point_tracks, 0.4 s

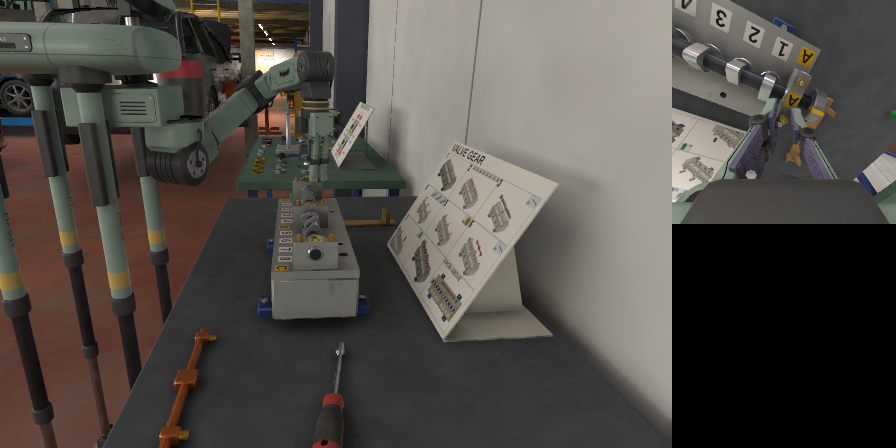R -50 -124 1086, -2 94 33, -48 -30 82, 16. Base. Camera 418, 2 -94 -33
0: (314.7, 122.4, 1.046)
1: (318.0, 173.9, 1.071)
2: (311.4, 170.9, 1.101)
base: (0.000, 0.000, 0.000)

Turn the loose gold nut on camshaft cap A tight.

0: (314.8, 122.3, 1.046)
1: (316.6, 173.1, 1.078)
2: (312.8, 171.4, 1.094)
